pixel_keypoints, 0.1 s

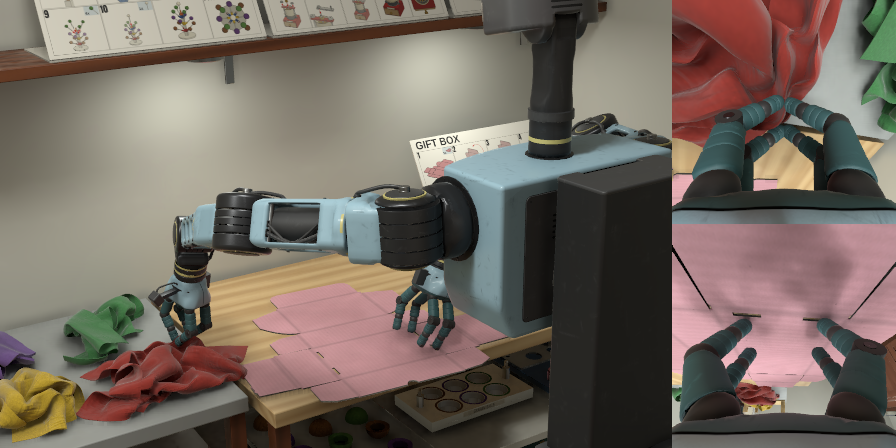R 155 207 1866, -34 93 12, 50 28 -82, 67, tips 19 -41 131, 19 42 131, -19 41 131, -19 -41 131. L -290 211 1859, -15 87 46, -75 -41 52, 0, tips 16 6 129, 19 -8 130, -19 -5 128, -19 5 129. Base. Camera 827, -3 -95 -32

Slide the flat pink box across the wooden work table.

R601579503567657499593679502t500500501i500498500m500500500r500500500 L353584501345660501352667501t502479486i500536473m500531476r500468476 B500500500
